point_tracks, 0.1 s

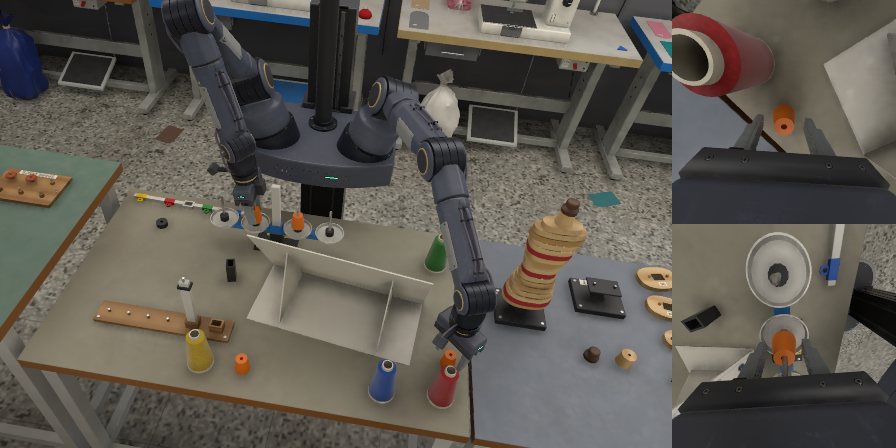R -224 -30 1424, 7 72 69, 14 -69 71, 50. L 272 311 1224, -7 71 70, -60 -59 54, 58. Base. Camera 1099, 6 -71 -70
0: (245.2, 177.9, 1.342)
1: (250.4, 220.6, 1.399)
2: (256.8, 203.6, 1.449)
10: (461.9, 325.2, 1.140)
11: (438.2, 342.3, 1.245)
12: (461.7, 366.3, 1.203)
base: (0.000, 0.000, 0.000)

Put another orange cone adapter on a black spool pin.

0: (245.5, 177.4, 1.341)
1: (250.7, 220.2, 1.398)
2: (257.1, 203.1, 1.448)
10: (460.5, 328.6, 1.149)
11: (437.1, 345.4, 1.254)
12: (460.5, 369.3, 1.212)
